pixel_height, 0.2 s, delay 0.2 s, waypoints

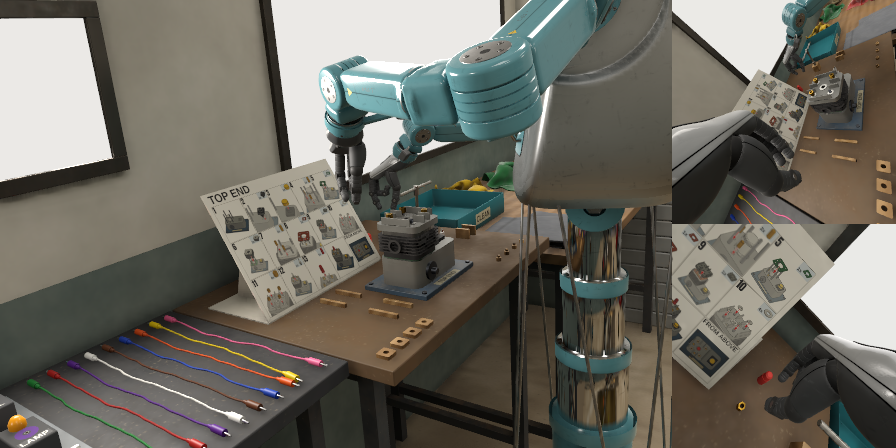R 94 367 1490, 1 100 0, -82 1 57, 15, tips 15 26 125, 15 68 126, 6 44 74. L 8 222 1002, 0 100 0, 21 0 -98, 18, tips 15 -30 124, 21 -63 126, 4 -63 126. Base. Camera 498, -3 26 96, 99 10 0

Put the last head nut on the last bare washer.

R388231055501499501500t500500500i500500500m500499499 L353193276501501500501t500500500i500500500m500499500 B500500500
